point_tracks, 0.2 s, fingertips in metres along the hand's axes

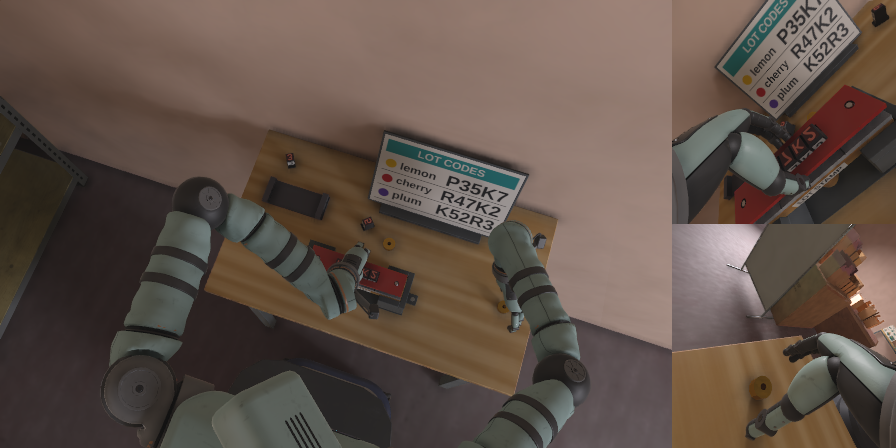R 370 173 1362, 0 29 96, 20 94 -29, 81, tips 13 -10 103, 19 89 104, 5 90 105. L 44 96 1326, 3 30 95, -31 91 -28, 43, tips 13 -10 104, 21 -66 106, 6 -66 105. Base. Camera 2256, -1 -29 -96
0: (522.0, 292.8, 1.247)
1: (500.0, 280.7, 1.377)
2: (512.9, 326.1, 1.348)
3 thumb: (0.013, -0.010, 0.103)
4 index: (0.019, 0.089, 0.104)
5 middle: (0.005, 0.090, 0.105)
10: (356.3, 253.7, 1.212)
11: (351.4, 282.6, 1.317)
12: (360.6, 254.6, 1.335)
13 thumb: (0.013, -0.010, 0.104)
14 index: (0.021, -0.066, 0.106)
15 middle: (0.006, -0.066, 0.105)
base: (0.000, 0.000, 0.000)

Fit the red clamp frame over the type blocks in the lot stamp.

5 middle: (0.006, 0.089, 0.105)
10: (355.8, 254.5, 1.217)
11: (352.1, 279.9, 1.324)
12: (359.1, 258.5, 1.338)
13 thumb: (0.014, -0.027, 0.102)
14 index: (0.020, -0.057, 0.104)
15 middle: (0.005, -0.058, 0.103)
